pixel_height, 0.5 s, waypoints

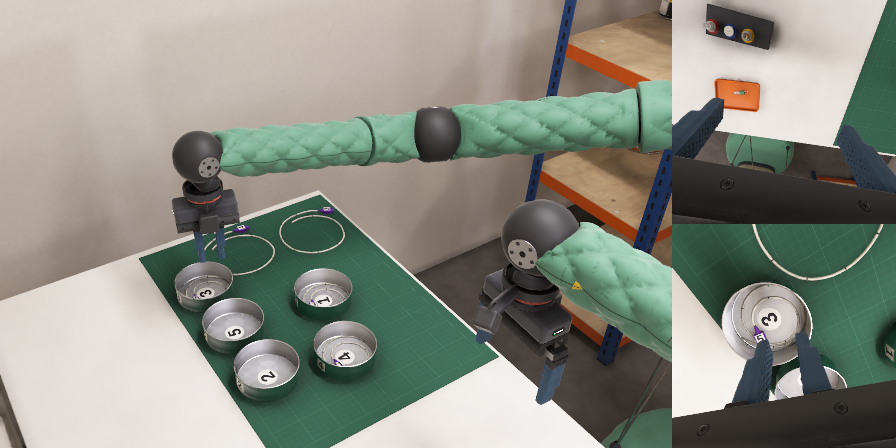R -223 855 1059, 1 100 0, 96 -1 29, 24. L 241 718 664, 0 100 0, -49 0 87, 110. Camera 953, 1 60 80, 100 -1 0

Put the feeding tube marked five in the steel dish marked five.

R186265091500488501500 L513362235
